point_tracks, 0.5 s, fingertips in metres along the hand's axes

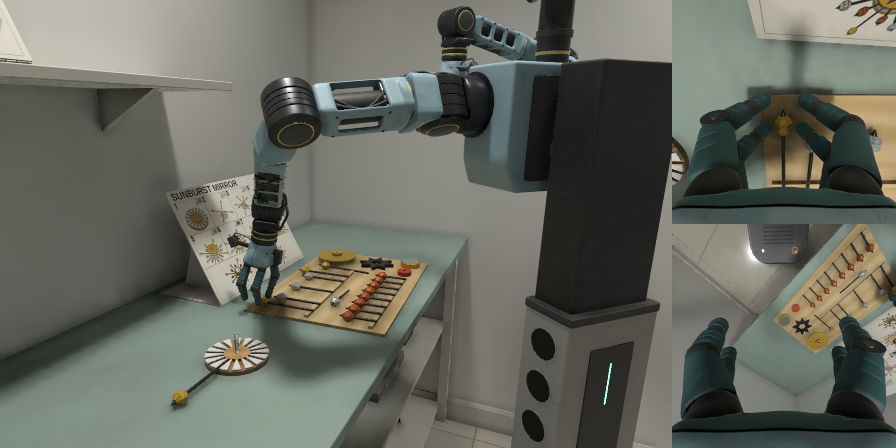R 283 -261 1167, -1 97 24, -93 8 -35, 112, tips 19 -66 131, 19 66 131, -19 66 131, -19 -66 131. L -187 165 1114, -17 94 30, 36 -22 90, 27, tips 19 22 131, 19 -21 131, -19 -22 131, -19 22 131. Base. Camera 464, 1 -97 -24
0: (452.5, 66.5, 1.139)
1: (471.4, 117.4, 1.190)
2: (426.2, 117.3, 1.144)
3 thumb: (0.019, -0.066, 0.131)
4 index: (0.019, 0.066, 0.131)
5 middle: (-0.019, 0.066, 0.131)
6 ring: (-0.019, -0.066, 0.131)
10: (262.0, 246.0, 1.078)
11: (260.9, 289.6, 1.135)
12: (250.7, 296.6, 1.093)
13 thumb: (0.019, 0.022, 0.131)
14 index: (0.019, -0.021, 0.131)
15 middle: (-0.019, -0.022, 0.131)
16 ring: (-0.019, 0.022, 0.131)
base: (0.000, 0.000, 0.000)

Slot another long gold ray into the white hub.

0: (452.7, 66.4, 1.139)
1: (471.6, 117.4, 1.190)
2: (426.4, 117.3, 1.144)
10: (262.3, 249.4, 1.080)
11: (259.4, 293.9, 1.130)
12: (252.5, 298.7, 1.101)
13 thumb: (0.019, 0.015, 0.131)
14 index: (0.019, -0.014, 0.130)
15 middle: (-0.019, -0.015, 0.131)
16 ring: (-0.019, 0.015, 0.131)
